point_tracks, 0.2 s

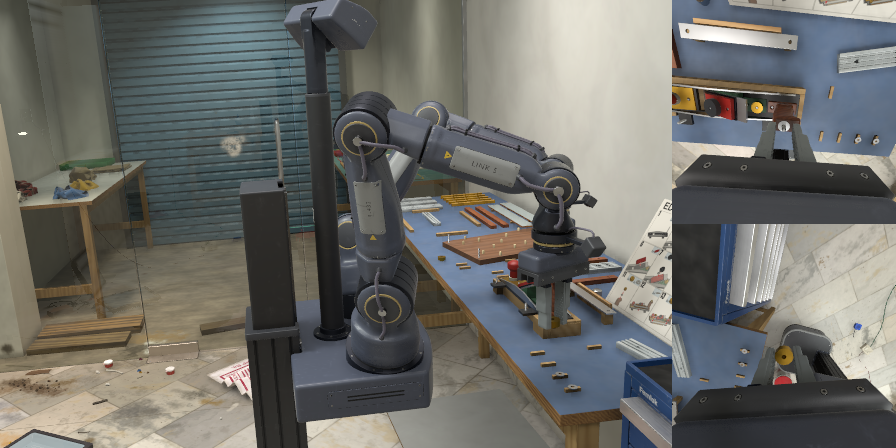R 358 156 1052, 7 97 24, -89 17 -42, 25. L 509 96 1484, 7 97 23, 11 22 -97, 23. Base. Camera 1499, -6 -97 -24
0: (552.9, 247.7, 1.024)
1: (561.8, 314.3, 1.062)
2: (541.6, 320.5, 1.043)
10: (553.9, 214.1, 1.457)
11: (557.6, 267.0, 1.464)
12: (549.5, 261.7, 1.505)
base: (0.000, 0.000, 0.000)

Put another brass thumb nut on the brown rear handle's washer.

0: (553.7, 240.4, 1.062)
1: (556.7, 306.4, 1.095)
2: (548.2, 309.1, 1.086)
10: (543.6, 201.4, 1.474)
11: (547.3, 253.7, 1.481)
12: (539.6, 248.8, 1.523)
